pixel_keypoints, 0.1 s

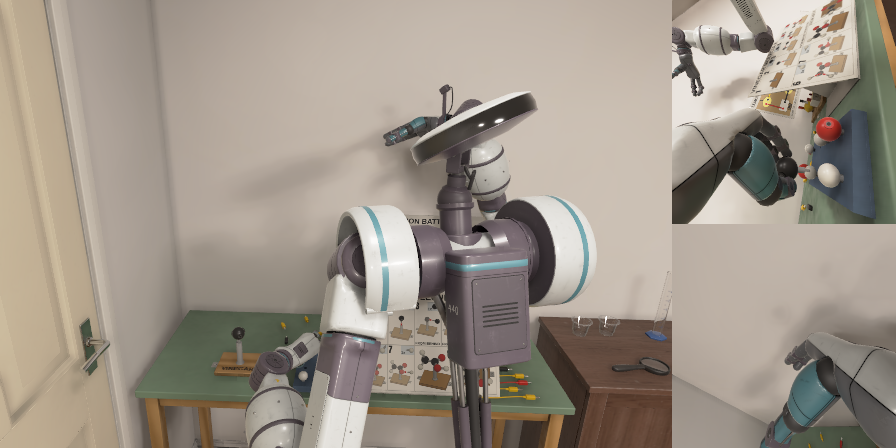R 169 -266 1460, -93 34 13, 7 -20 98, 119, tips 21 -14 152, 30 130 154, 6 130 155. L -101 383 1430, -15 24 96, -78 57 -27, 29, tips 21 -30 153, 34 -81 154, 8 -78 154. Base. Camera 926, 1 -95 -32

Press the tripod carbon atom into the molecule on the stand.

R589350500t500500500 L458675482454683486462671482t503472492i498512496m500511495 B500500500
